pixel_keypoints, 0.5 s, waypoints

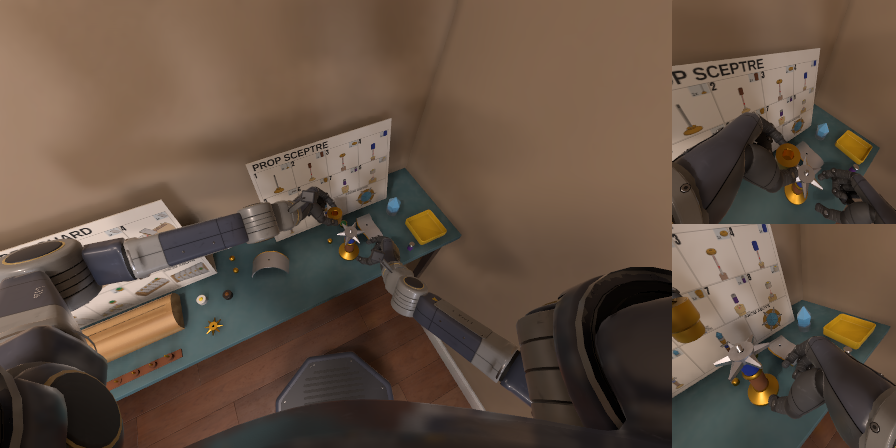R 86 77 787, -60 7 80, 53 -72 45, 30, tips 15 16 125, 15 78 125, 7 44 74, -10 40 66, -21 39 60. L -7 -28 696, 66 37 65, 6 84 -53, 21, tips 15 -22 124, 15 -70 125, 6 -45 63, -10 -42 56, -22 -42 51. Base. Camera 1572, 0 -53 -85

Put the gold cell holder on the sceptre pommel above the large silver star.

R543533548512541546519526540t500506499i500494499m500500500r500500500l500501499 L462453500497490506496478494t501487498i501514497m500500500r500500500l500500500 B500500500
